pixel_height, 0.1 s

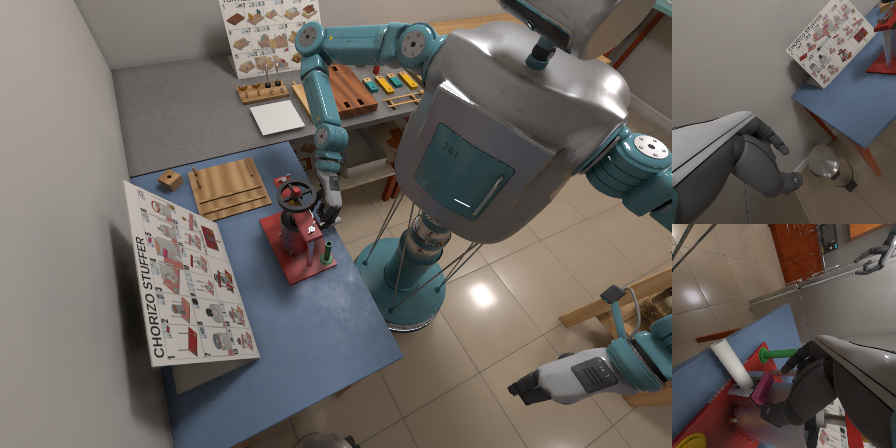R 21 740 511, -44 87 -24, 48 -1 -88, 35, tips 15 12 124, 16 81 126, 6 44 74. L 367 537 65, 0 100 -1, 94 0 34, 19, tips 15 -23 124, 16 -70 125, 6 -44 74. Base. Camera 840, 8 83 55, 99 -10 0

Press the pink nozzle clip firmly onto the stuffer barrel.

R316219085501500500499t500500500i500500500m500500499 L526383302500500500499t500500500i500500500m499500500 B500500500
